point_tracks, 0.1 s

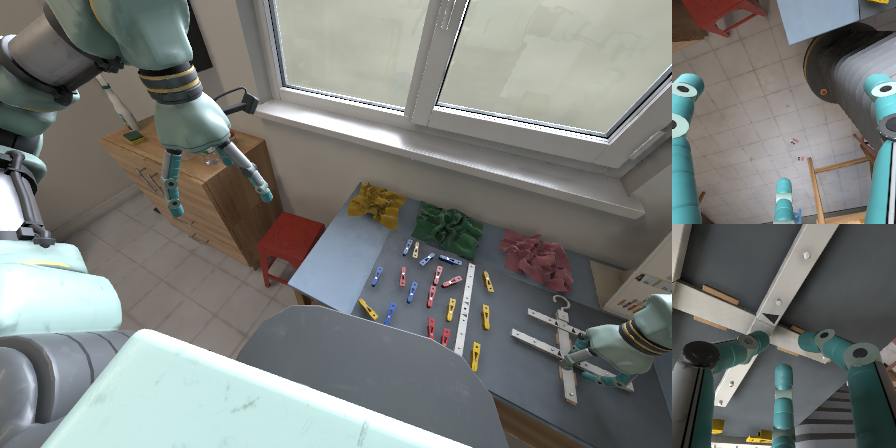R 583 341 541, -8 75 66, -46 55 -69, 31, tips 0 -24 147, 20 12 147, -20 11 147. L -199 -67 398, 0 65 76, 96 21 -18, 142, tips 0 82 147, 71 -41 147, -71 -41 147. Base. Camera 679, 0 -65 -76
0: (622.4, 344.8, 0.462)
1: (573.5, 354.2, 0.559)
2: (579.5, 375.0, 0.524)
3: (0.000, -0.024, 0.147)
4: (0.020, 0.012, 0.147)
5: (-0.020, 0.011, 0.147)
10: (189.7, 117.1, 0.307)
11: (264.3, 193.7, 0.383)
12: (185.0, 177.1, 0.413)
13: (0.000, 0.082, 0.147)
14: (0.071, -0.041, 0.147)
15: (-0.071, -0.041, 0.147)
base: (0.000, 0.000, 0.000)

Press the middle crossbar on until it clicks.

0: (615.4, 345.4, 0.474)
1: (568.8, 355.0, 0.570)
2: (574.6, 375.4, 0.534)
5: (-0.021, 0.012, 0.147)
10: (189.8, 117.1, 0.307)
11: (264.4, 193.6, 0.384)
12: (185.1, 177.1, 0.413)
